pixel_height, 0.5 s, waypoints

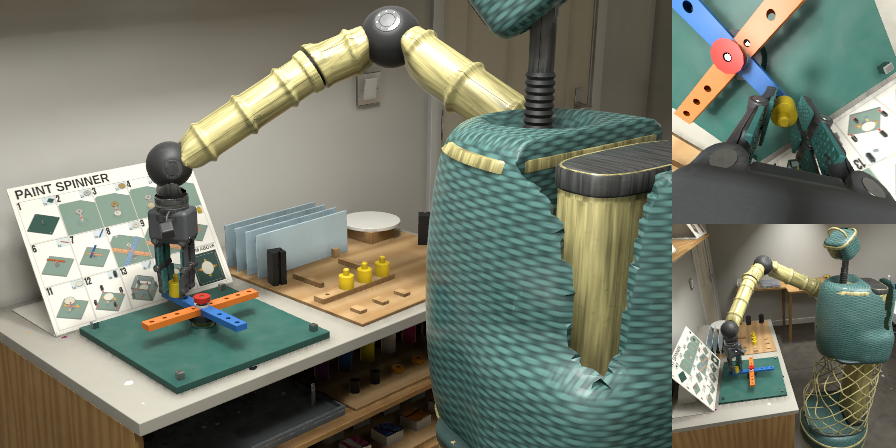R -313 639 1719, 0 100 0, -96 0 27, 29. Base. Camera 731, 0 29 96, 100 1 0

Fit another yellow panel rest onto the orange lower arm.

R176280091500500500517 B500500500
